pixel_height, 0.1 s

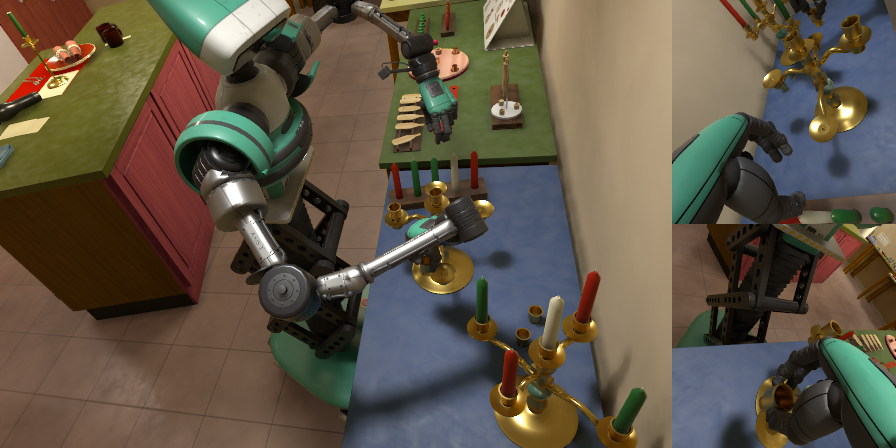R 21 791 639, -1 100 0, -58 -1 81, 23, tips 15 27 124, 24 64 125, 6 65 125, -10 42 56, -22 42 51. L 103 748 1027, 0 100 1, -31 -1 95, 42, tips 16 -18 124, 23 -75 125, 6 -75 125, -10 -40 66, -21 -39 60. Base. Camera 1022, -15 70 70, 98 22 0

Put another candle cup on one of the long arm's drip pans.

R437253235500495499485t502515496i499491497m500494498r500502499l500500500 L435132274500500500500t500500500i500500500r500500500l500500500 B500500500
